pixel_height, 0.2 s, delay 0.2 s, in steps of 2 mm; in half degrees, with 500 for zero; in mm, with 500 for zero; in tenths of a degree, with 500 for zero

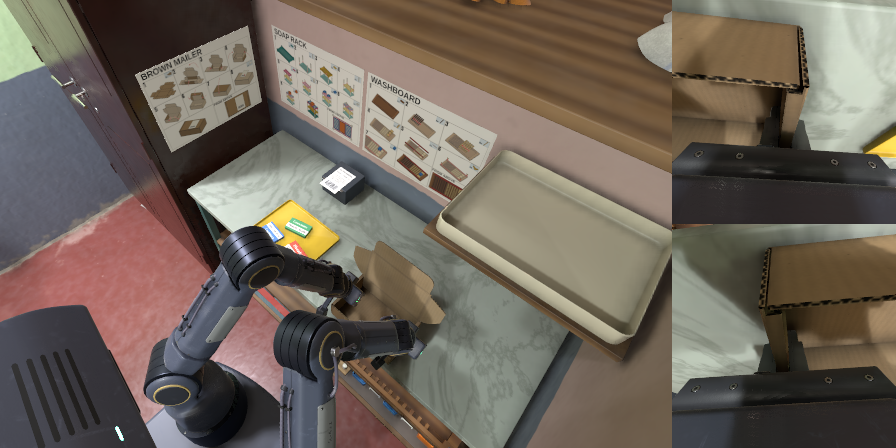R 205 1025 371, 30 90 31, -72 0 69, 9. L 53 1023 516, 30 90 32, -72 0 69, 9. Base. Camera 1845, 0 80 60, 100 0 0

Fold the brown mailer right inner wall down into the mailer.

R407338411500500499491 L351291413500499500491 B508500500
